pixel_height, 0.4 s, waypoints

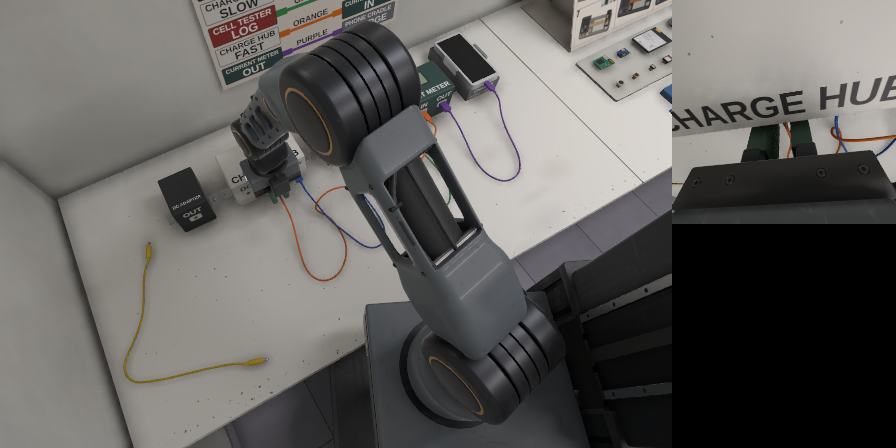R -125 744 425, 1 100 -1, 88 -1 48, 15. Base. Camera 793, -1 90 43, 100 1 0

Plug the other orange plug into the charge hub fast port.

R274186048501500501490 B500500500
